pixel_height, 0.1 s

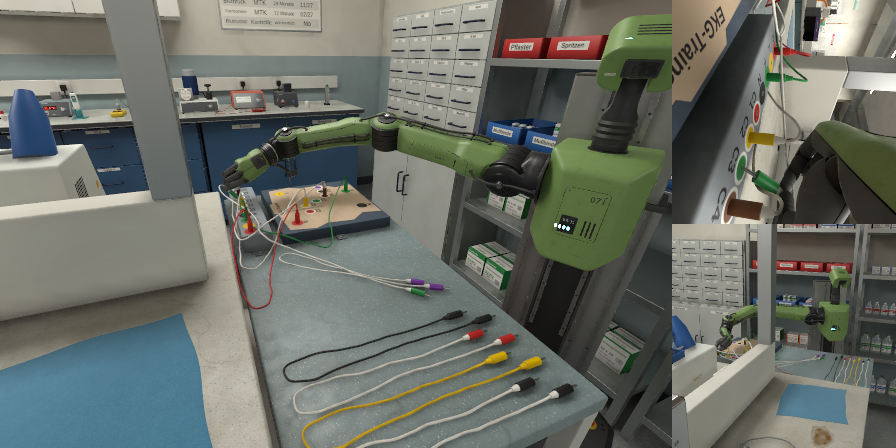R -302 327 864, -85 52 -3, -6 -14 -99, 0, tips 16 38 107, 19 52 108, 7 45 63, -10 43 56. Base. Camera 411, 0 45 89, 100 -1 0

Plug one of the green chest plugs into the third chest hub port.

R223189080500501499500t503508496i501493495m500500500r500500500
